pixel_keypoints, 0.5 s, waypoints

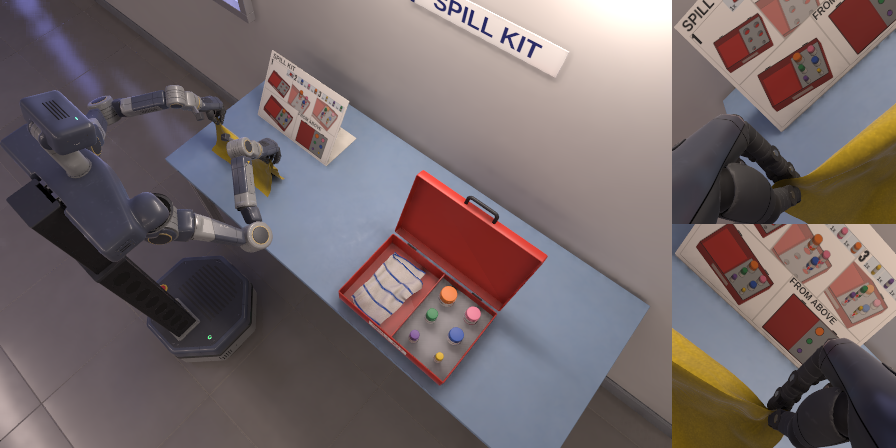R -260 -249 1741, 4 45 89, 56 -75 35, 0, tips 14 38 125, 21 49 125, 8 52 126, -13 47 121, -27 49 109. L -470 -416 1836, 4 45 89, -77 58 -26, 0, tips 15 -38 125, 22 -50 126, 7 -51 125, -12 -47 121, -28 -49 109. Base. Camera 2393, -4 -46 -89

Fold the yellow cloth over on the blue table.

R433349484437383485440377485t506537480i498480490m497487493r500500500l500500500 L381290485387325486392321486t504462480i496522489m498511494r500500500l500499500 B500500500
